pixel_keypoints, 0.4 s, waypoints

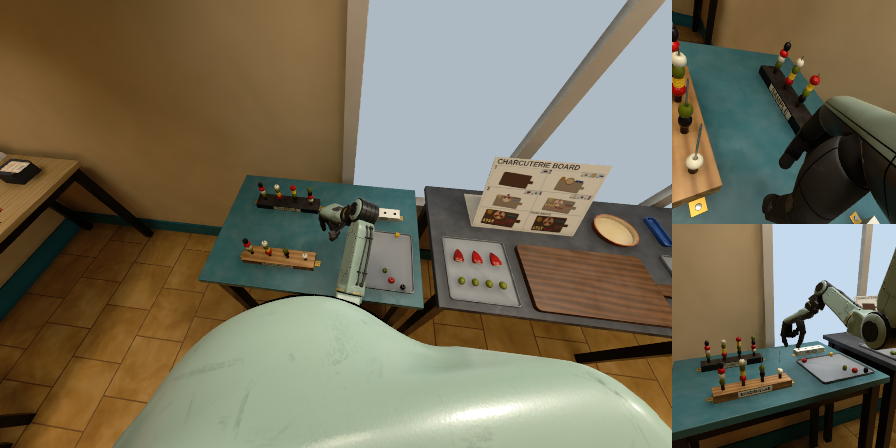R -31 33 923, -12 62 77, -56 -69 46, 20, tips 19 29 148, 20 83 150, 8 53 88, -14 48 79. Base. Camera 927, 0 -56 -83

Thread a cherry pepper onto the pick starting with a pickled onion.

R524476619522508611516502602t500500500i500500499m500500502r500500500 B500500500
